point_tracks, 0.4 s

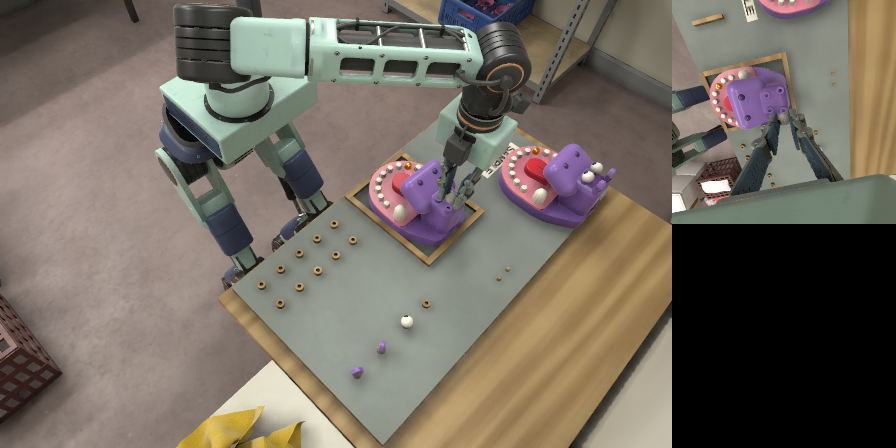R 200 -53 856, 0 53 85, 74 57 -36, 18. Base. Camera 865, 0 -53 -85
0: (468.2, 144.9, 0.755)
1: (443.0, 185.6, 0.863)
2: (461.4, 197.9, 0.849)
base: (0.000, 0.000, 0.000)

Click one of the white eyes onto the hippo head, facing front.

0: (469.7, 129.2, 0.788)
1: (447.4, 170.9, 0.896)
2: (460.7, 181.2, 0.884)
